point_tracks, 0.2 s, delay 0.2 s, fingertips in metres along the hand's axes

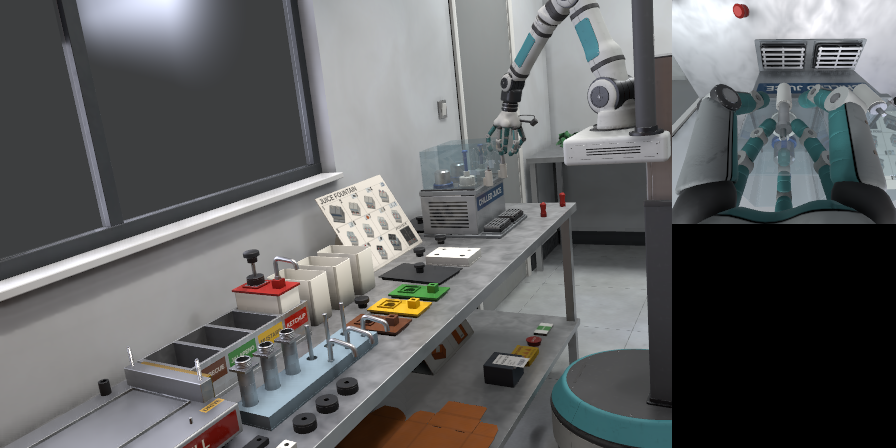R 645 -283 2402, -3 95 32, -100 -2 -5, 58, tips 0 -41 147, 39 -12 147, 10 13 151, -31 43 147, -17 -7 152. Base. Camera 616, -14 -97 -21
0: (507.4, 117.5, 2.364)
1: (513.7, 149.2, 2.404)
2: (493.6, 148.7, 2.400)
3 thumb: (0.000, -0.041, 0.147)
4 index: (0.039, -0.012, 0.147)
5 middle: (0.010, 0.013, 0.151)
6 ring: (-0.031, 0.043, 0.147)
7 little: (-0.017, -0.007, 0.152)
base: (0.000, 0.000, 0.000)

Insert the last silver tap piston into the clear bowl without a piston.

0: (507.6, 120.3, 2.365)
1: (512.0, 151.9, 2.406)
2: (495.8, 151.5, 2.402)
5 middle: (0.002, 0.007, 0.147)
7 little: (-0.008, -0.002, 0.148)
